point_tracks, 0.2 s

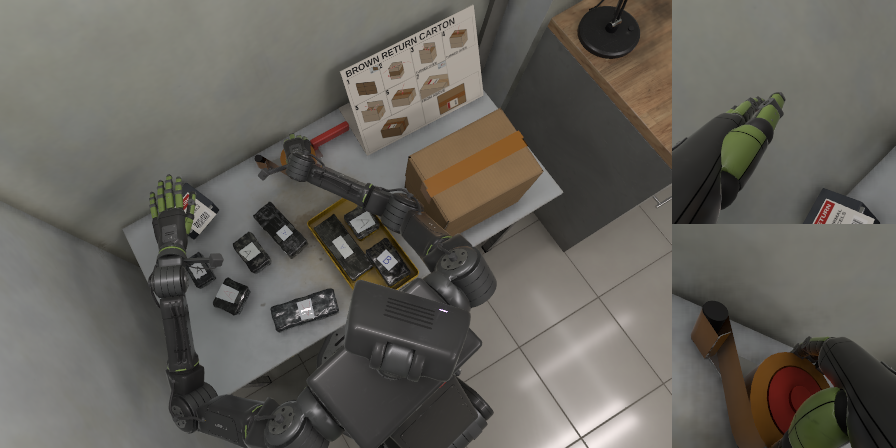R -123 -187 1569, 6 28 96, -25 -92 29, 96, tips 14 -4 125, 21 111 120, 3 113 122, -13 110 120, -28 108 100. L -370 -15 1280, -4 -18 98, 21 96 18, 29, tips 55 -104 74, 27 -143 97, 4 -153 102, -17 -144 98, -40 -123 85. Base. Camera 1482, -6 -28 -96
0: (289.0, 144.6, 1.454)
1: (299.2, 178.5, 1.552)
2: (290.3, 144.6, 1.586)
3: (0.014, -0.004, 0.125)
4: (0.021, 0.111, 0.120)
5: (0.003, 0.113, 0.122)
6: (-0.013, 0.110, 0.120)
7: (-0.028, 0.108, 0.100)
10: (172.7, 225.8, 1.162)
11: (188.5, 226.4, 1.284)
12: (183.3, 207.3, 1.275)
13: (0.055, -0.104, 0.074)
14: (0.027, -0.143, 0.097)
15: (0.004, -0.153, 0.102)
16: (-0.017, -0.144, 0.098)
17: (-0.040, -0.123, 0.085)
base: (0.000, 0.000, 0.000)

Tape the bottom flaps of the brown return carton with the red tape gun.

0: (288.9, 145.0, 1.454)
1: (298.7, 177.2, 1.555)
2: (290.6, 146.2, 1.584)
3: (0.012, 0.025, 0.127)
4: (0.020, 0.102, 0.123)
5: (0.005, 0.100, 0.123)
6: (-0.011, 0.100, 0.123)
10: (172.7, 225.8, 1.162)
11: (188.5, 226.5, 1.284)
12: (183.3, 207.2, 1.275)
14: (0.026, -0.143, 0.097)
